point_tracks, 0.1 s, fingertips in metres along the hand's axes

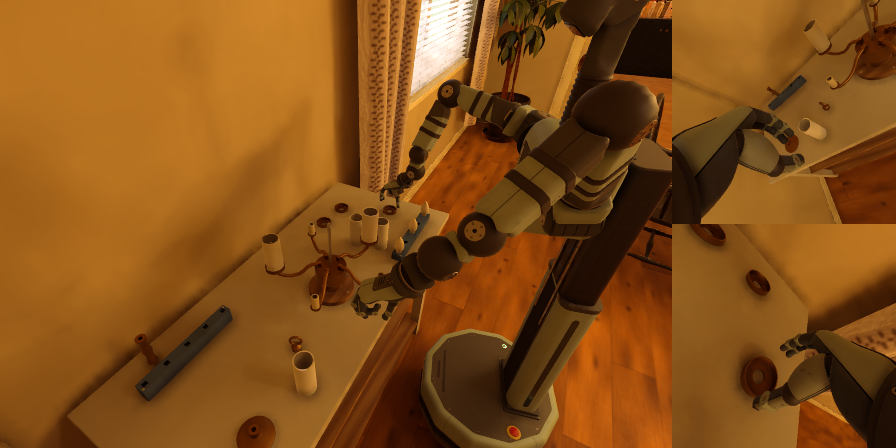R 226 -93 1471, 3 80 60, -70 -42 58, 70, tips 12 -3 105, 20 80 105, 5 81 105, -8 34 55. L 77 174 685, 3 80 59, 96 14 -24, 25, tips 12 -20 104, 20 -58 105, 6 -58 105, -8 -34 55. Base. Camera 1642, -2 -80 -60
0: (391.0, 175.6, 1.398)
1: (397.7, 205.0, 1.444)
2: (380.7, 196.8, 1.497)
3 thumb: (0.012, -0.003, 0.105)
4 index: (0.020, 0.080, 0.105)
5 middle: (0.005, 0.081, 0.105)
6 ring: (-0.008, 0.034, 0.055)
10: (377.2, 267.1, 0.614)
11: (385.9, 314.4, 0.680)
12: (363.1, 309.7, 0.691)
13 thumb: (0.012, -0.020, 0.104)
14 index: (0.020, -0.058, 0.105)
15 middle: (0.006, -0.058, 0.105)
16 ring: (-0.008, -0.034, 0.055)
base: (0.000, 0.000, 0.000)

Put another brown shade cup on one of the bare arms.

0: (390.5, 182.0, 1.415)
1: (397.1, 210.8, 1.461)
2: (380.4, 202.5, 1.514)
10: (377.0, 267.1, 0.614)
11: (385.9, 314.4, 0.680)
12: (362.9, 309.7, 0.691)
13 thumb: (0.013, -0.020, 0.105)
